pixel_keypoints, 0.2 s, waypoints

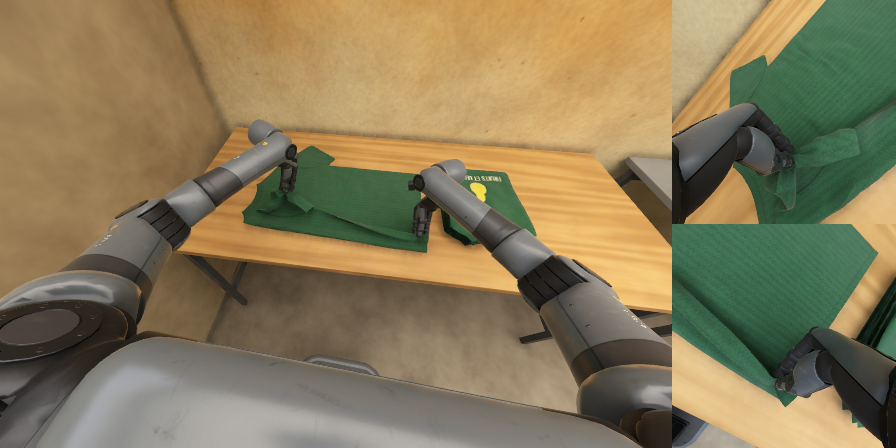R 275 28 753, -12 97 22, 11 -21 97, 0, tips 14 38 124, 24 51 125, 6 52 126, -13 48 121. L -169 -125 799, -12 83 54, -29 49 -82, 0, tips 14 -38 124, 24 -51 125, 6 -53 125, -13 -48 121. Base. Head 9 54. Camera 681, 0 -58 -81

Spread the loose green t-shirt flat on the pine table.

R587459498581513498579511498t509544475i498475487m500485492r500500500 L452398499t509459478i498526486m500514492r500499500 B502500500
